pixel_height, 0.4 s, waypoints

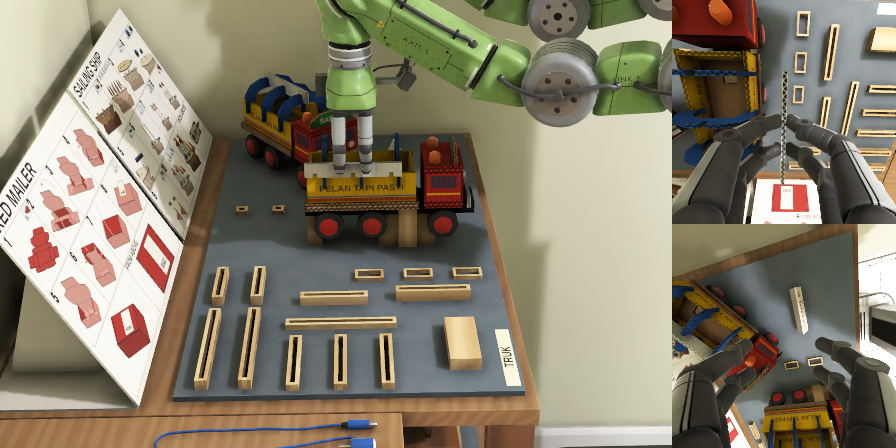R 53 635 1811, -8 100 0, 97 8 -22, 70, tips 19 -43 147, 18 43 147, -18 43 146, -18 -42 147. L 6 655 1467, 0 100 0, -1 0 -100, 0, tips 19 7 146, 18 -8 146, -18 -8 146, -18 7 146. Base. Camera 833, -1 46 89, 100 3 0

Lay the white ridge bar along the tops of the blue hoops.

R376067199500500500501t500500500i500500500m500500500r500500500 L357116220501501500500t500486493i500519491m500520490r500477487 B500500500
